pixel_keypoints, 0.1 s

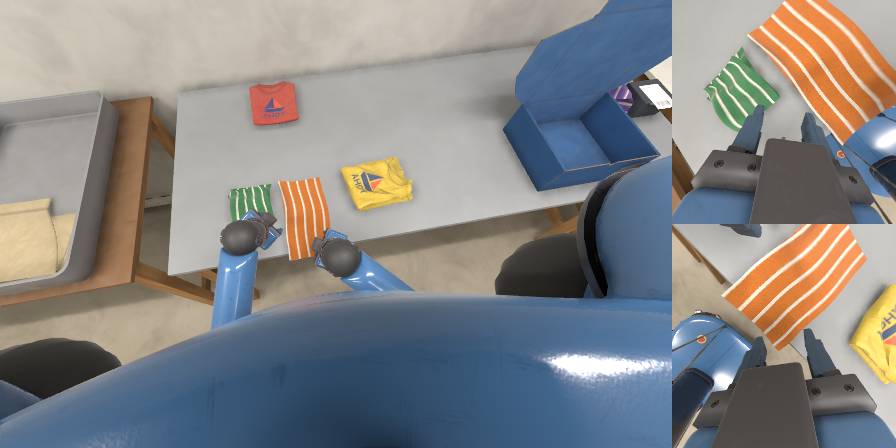R -33 59 770, -20 -5 98, 37 -93 3, 55. L -190 2 778, 2 -12 99, 73 68 7, 55. Base. Camera 1594, 0 -40 -92

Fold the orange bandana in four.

R496545504485550506492512500 L424524495445525497427496493 B500500500
